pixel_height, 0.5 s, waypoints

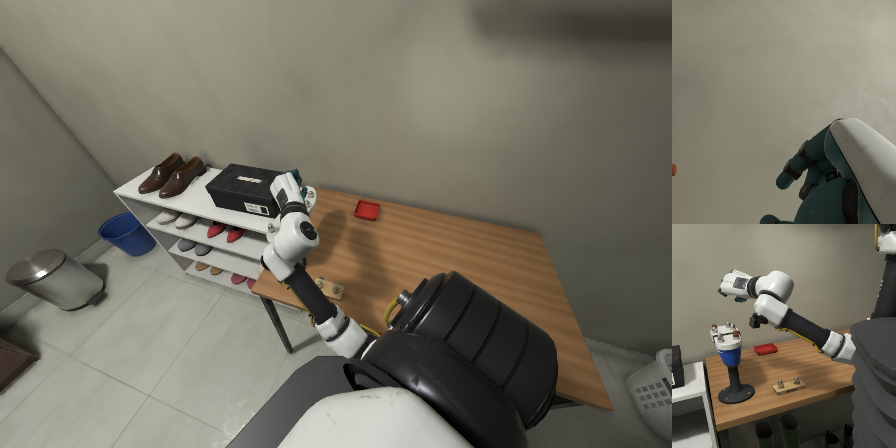R -102 377 517, 31 33 89, -74 -50 44, 13, tips 15 27 124, 15 67 125, 6 43 74, -10 40 66, -22 39 60. Base. Head -47 45. Camera 687, 1 72 70, 100 -1 0

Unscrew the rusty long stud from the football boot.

R294195284444530551501t500500500i500500500m500500500l500500500 B500500501 E500500
